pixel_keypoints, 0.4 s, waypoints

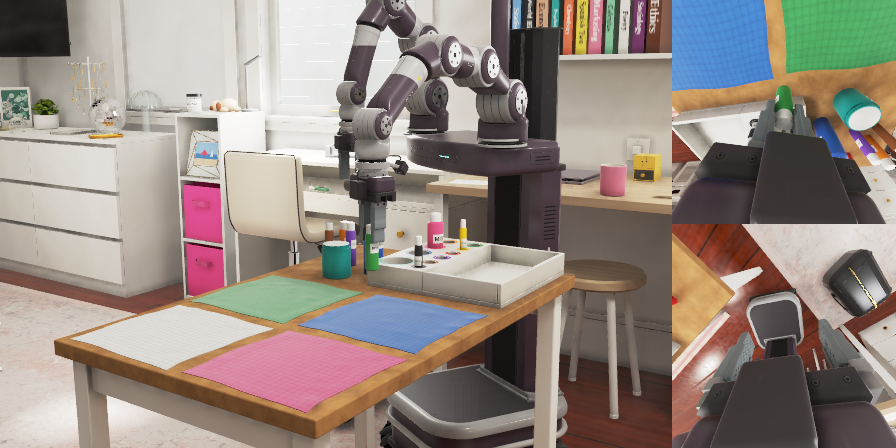R 45 -128 2254, 2 98 19, -40 -17 90, 94. L 74 23 1690, 1 98 18, -55 -14 82, 26. Base. Camera 465, -2 -98 -19

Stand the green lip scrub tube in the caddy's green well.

R515363500524432500507425500 L535397496530483495541487498
